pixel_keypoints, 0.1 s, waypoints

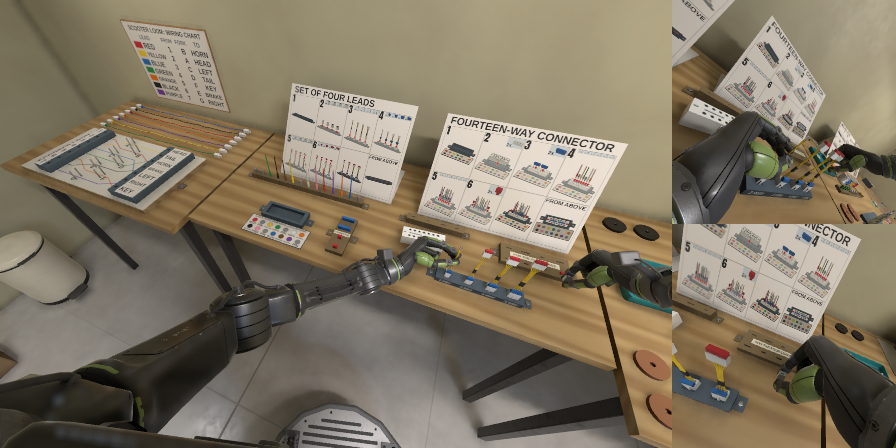R 526 127 607, -26 53 81, 43 -69 58, 0, tips 15 38 125, 16 56 126, 7 45 65, -10 42 58, -21 41 53. L 285 83 648, 96 23 -15, -27 78 -56, 0, tips 15 -39 124, 23 -52 125, 6 -52 124, -10 -43 56, -22 -42 51. Base. Head 6 49. Camera 1427, 0 -66 -75

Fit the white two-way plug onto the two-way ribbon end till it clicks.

R786577539729611533728600532t502509497i501492497m500500500r500500501l500500501 L567532500616557496616543503t502493498i499504499m500504497r500501500l500500500 B500500500
